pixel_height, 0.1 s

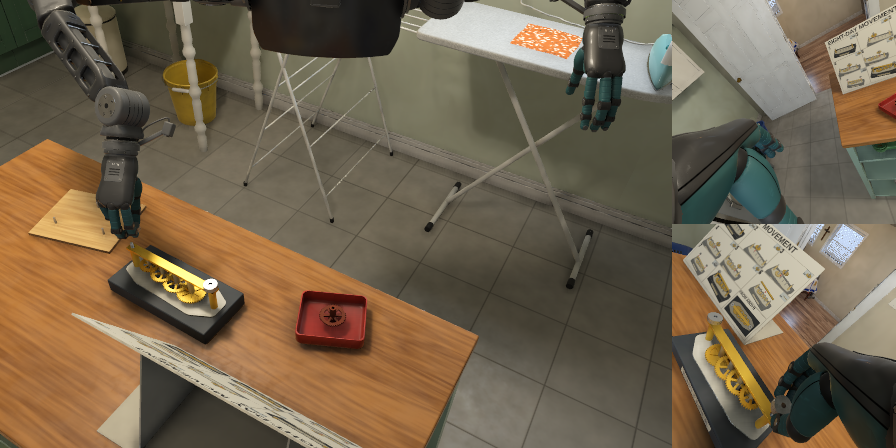R -365 769 810, 0 100 0, -9 0 -100, 18, tips 14 31 124, 24 64 125, 6 64 125, -10 43 56. L 452 528 895, 0 100 0, 3 0 100, 96, tips 15 12 123, 21 -106 124, 4 -106 125, -13 -107 122. Base. Camera 906, 2 68 73, 100 -3 0

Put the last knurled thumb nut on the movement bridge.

R127227138499490500485t502517495i499492498m500492497r500500500 L579105377 B500500500
